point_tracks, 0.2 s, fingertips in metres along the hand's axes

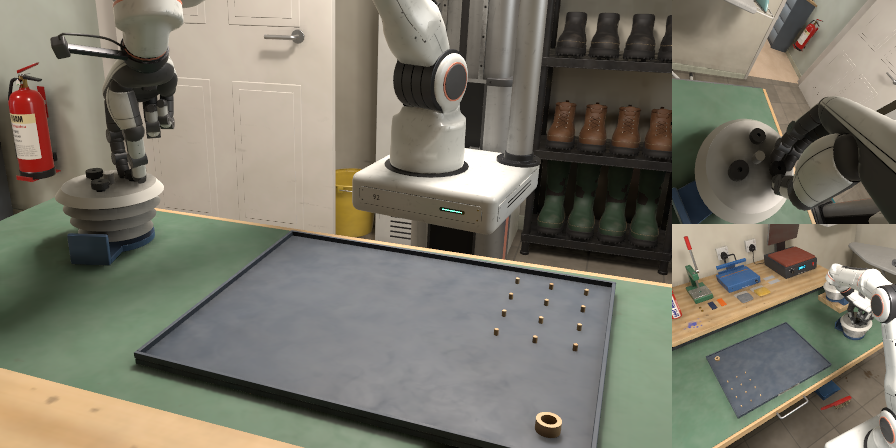R -320 -90 1111, 0 93 36, -42 -33 85, 13, tips 16 46 176, 34 80 178, 9 80 178, -14 60 80, -31 60 73. Base. Camera 1263, 0 -93 -36
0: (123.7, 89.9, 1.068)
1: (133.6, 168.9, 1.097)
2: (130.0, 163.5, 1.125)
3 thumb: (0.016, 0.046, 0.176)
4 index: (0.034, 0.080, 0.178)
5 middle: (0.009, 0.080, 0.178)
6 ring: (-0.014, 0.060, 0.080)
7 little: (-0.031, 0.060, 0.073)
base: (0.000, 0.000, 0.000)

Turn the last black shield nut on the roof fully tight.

0: (123.3, 89.8, 1.068)
1: (131.6, 167.8, 1.102)
2: (131.3, 164.3, 1.120)
3 thumb: (0.029, 0.076, 0.166)
4 index: (0.030, 0.065, 0.172)
5 middle: (0.008, 0.065, 0.171)
6 ring: (-0.015, 0.062, 0.079)
7 little: (-0.031, 0.060, 0.072)
